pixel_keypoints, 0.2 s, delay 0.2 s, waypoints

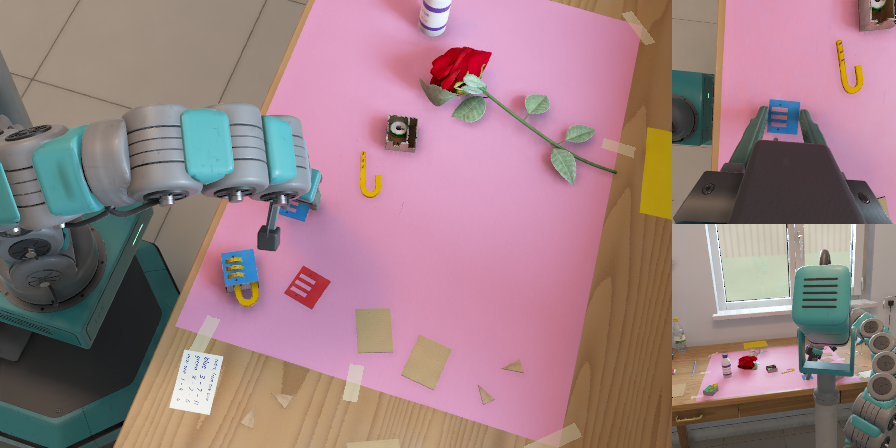R -55 -37 1256, 6 15 99, 95 28 -10, 43. Camera 1105, 5 -47 -88

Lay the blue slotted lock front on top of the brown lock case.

R450415481441435482480452483
